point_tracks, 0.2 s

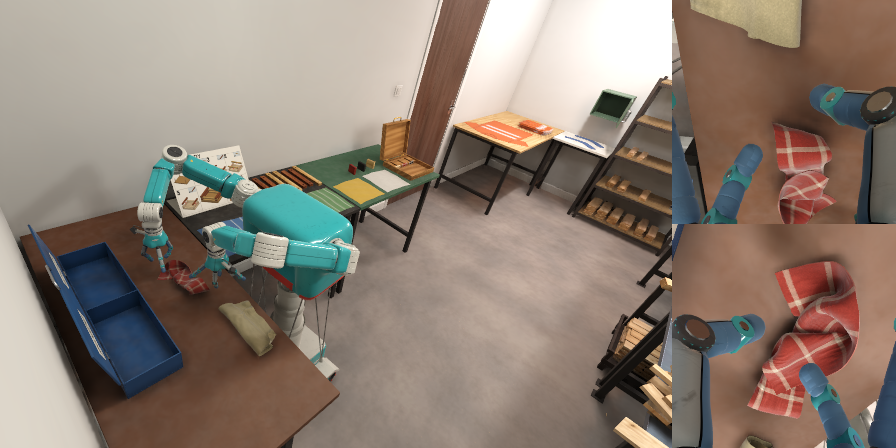R -695 130 1392, -15 80 58, 84 -21 51, 36, tips 0 -25 123, 94 0 110, 0 24 123, -97 0 108. L -440 207 1323, -15 81 56, 9 58 -81, 47, tips 0 30 123, 94 0 111, 0 -30 123, -94 0 111. Base. Camera 1116, 15 -81 -56
0: (153.3, 231.9, 1.323)
1: (150.0, 257.9, 1.378)
2: (165.5, 254.3, 1.406)
3: (0.000, -0.025, 0.123)
4: (0.094, 0.000, 0.110)
5: (0.000, 0.024, 0.123)
6: (-0.097, 0.000, 0.108)
10: (215.7, 253.9, 1.255)
11: (215.2, 285.0, 1.296)
12: (218.4, 272.3, 1.350)
13: (0.000, 0.030, 0.123)
14: (0.094, 0.000, 0.111)
15: (0.000, -0.030, 0.123)
16: (-0.094, 0.000, 0.111)
base: (0.000, 0.000, 0.000)

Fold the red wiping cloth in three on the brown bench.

0: (151.6, 235.8, 1.339)
1: (147.8, 260.0, 1.398)
2: (163.9, 259.2, 1.416)
3: (0.000, -0.026, 0.123)
4: (0.097, 0.000, 0.108)
5: (0.000, 0.026, 0.124)
6: (-0.097, 0.000, 0.109)
10: (215.7, 253.9, 1.255)
11: (215.2, 285.0, 1.296)
12: (218.5, 272.3, 1.350)
14: (0.097, 0.000, 0.108)
15: (0.000, -0.030, 0.124)
16: (-0.097, 0.000, 0.108)
